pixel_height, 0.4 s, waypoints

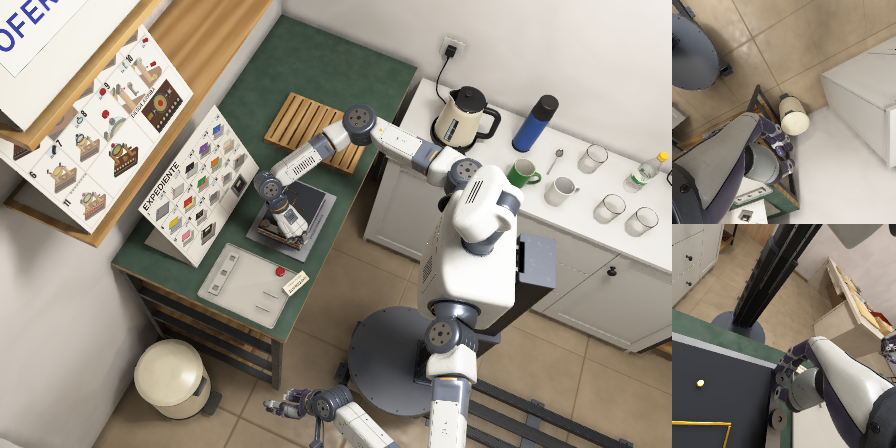R 29 1615 781, -1 100 -2, 76 -1 -65, 15, tips 15 32 123, 24 62 125, 6 62 125, -10 41 57, -22 41 52. L -22 1543 251, -93 31 19, -31 -95 4, 10, tips 15 -34 124, 24 -59 125, 7 -60 125, -10 -40 66, -21 -39 59. Camera 1703, 9 89 45, 100 -10 0

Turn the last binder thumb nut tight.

R295234088499600501485t504528488i497486495m500487494r500501499l500500500 L269404160500500500499i500500500m500499500r500500500l500500500
